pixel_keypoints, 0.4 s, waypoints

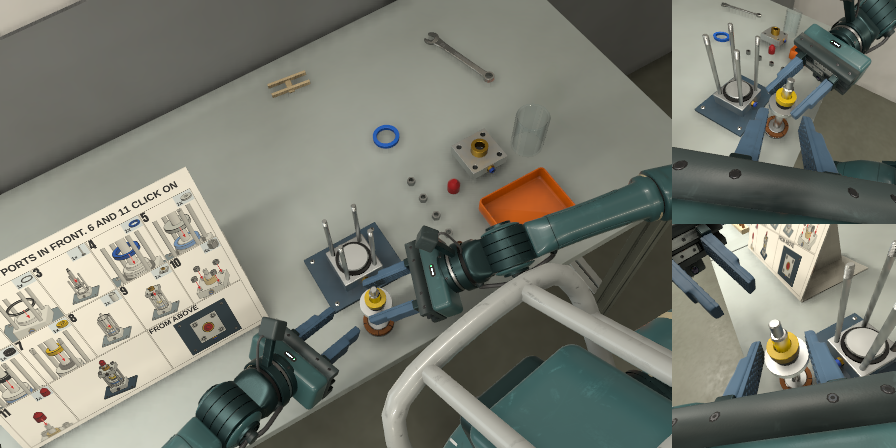R 59 112 983, -82 38 43, -15 -86 48, 46. L 4 142 926, 63 -40 67, 75 54 -38, 35. Base. Camera 1019, -11 -47 -88

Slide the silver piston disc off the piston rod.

R614541441541614447534560443 L438723495514672495484636496 B499500500
